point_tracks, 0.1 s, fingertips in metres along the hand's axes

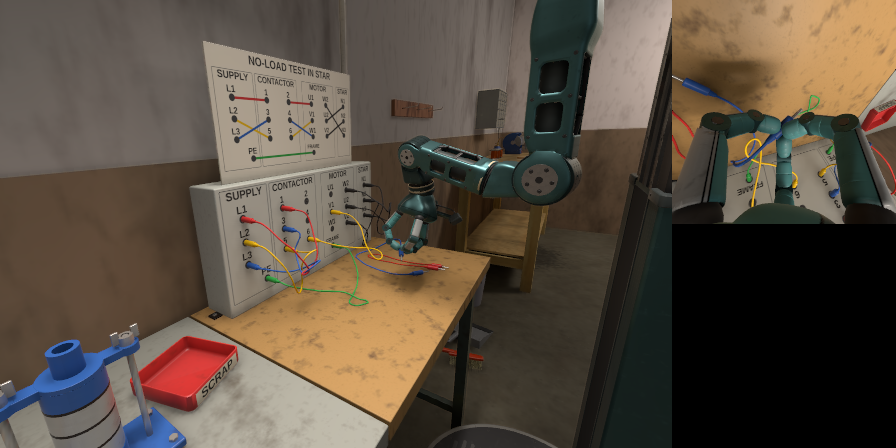R 161 70 776, -34 94 7, -80 -25 -54, 6, tips 0 -13 137, 6 3 132, -13 7 137. Base. Camera 381, -4 -96 -27
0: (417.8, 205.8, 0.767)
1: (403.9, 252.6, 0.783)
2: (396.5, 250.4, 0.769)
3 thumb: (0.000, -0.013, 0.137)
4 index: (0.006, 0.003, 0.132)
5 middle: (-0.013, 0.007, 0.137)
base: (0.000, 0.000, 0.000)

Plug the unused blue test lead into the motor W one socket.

0: (422.9, 204.3, 0.768)
1: (400.1, 247.3, 0.789)
2: (394.0, 244.1, 0.782)
3 thumb: (0.000, -0.008, 0.134)
4 index: (0.007, 0.004, 0.134)
5 middle: (-0.007, 0.003, 0.133)
